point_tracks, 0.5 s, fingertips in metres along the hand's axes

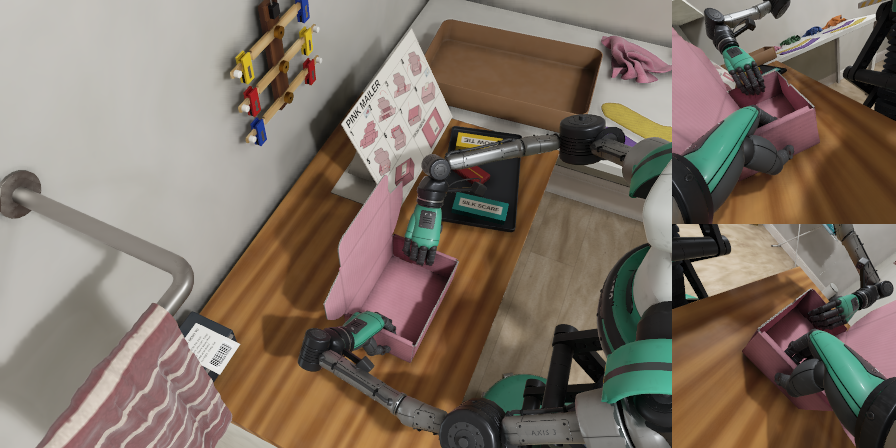R 217 77 1386, 3 62 78, -25 76 -60, 4, tips 14 37 124, 21 58 124, 3 54 125, -12 51 119, -28 56 109. L 110 264 1270, 45 54 71, -51 81 -30, 3, tips 19 -41 121, 21 -60 125, 5 -59 124, -12 -58 120, -28 -64 108. Base. Camera 1195, -4 -62 -79
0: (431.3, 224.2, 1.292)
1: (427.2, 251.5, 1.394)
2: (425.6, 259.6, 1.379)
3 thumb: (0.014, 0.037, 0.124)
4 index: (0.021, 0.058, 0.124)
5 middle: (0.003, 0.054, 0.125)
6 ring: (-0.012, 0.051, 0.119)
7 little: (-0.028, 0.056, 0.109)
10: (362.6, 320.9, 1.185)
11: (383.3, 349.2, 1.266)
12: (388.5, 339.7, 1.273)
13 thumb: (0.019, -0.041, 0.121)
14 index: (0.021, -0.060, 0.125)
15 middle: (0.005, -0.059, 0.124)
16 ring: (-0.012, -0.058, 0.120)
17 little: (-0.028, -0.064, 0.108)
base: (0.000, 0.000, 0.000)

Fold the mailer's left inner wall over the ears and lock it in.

0: (430.5, 224.1, 1.294)
1: (426.3, 252.1, 1.394)
2: (425.0, 258.8, 1.382)
3 thumb: (0.013, 0.060, 0.115)
4 index: (0.020, 0.045, 0.118)
5 middle: (0.004, 0.049, 0.122)
6 ring: (-0.011, 0.049, 0.118)
10: (361.9, 320.8, 1.186)
11: (383.0, 348.4, 1.267)
12: (387.4, 340.4, 1.273)
13 thumb: (0.020, -0.067, 0.107)
14 index: (0.020, -0.042, 0.117)
15 middle: (0.005, -0.053, 0.121)
16 ring: (-0.012, -0.056, 0.120)
17 little: (-0.027, -0.063, 0.108)
